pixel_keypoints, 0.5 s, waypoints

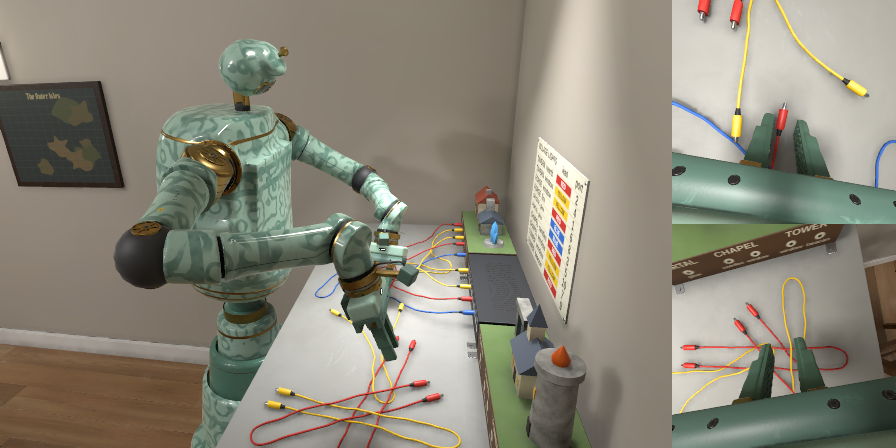R 93 212 769, 38 89 26, -21 36 -91, 24. L 114 173 1171, -14 99 -3, -90 -12 41, 24. Base. Camera 641, -5 -93 -36

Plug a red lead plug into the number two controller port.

R527594500 L548549509 B500500500
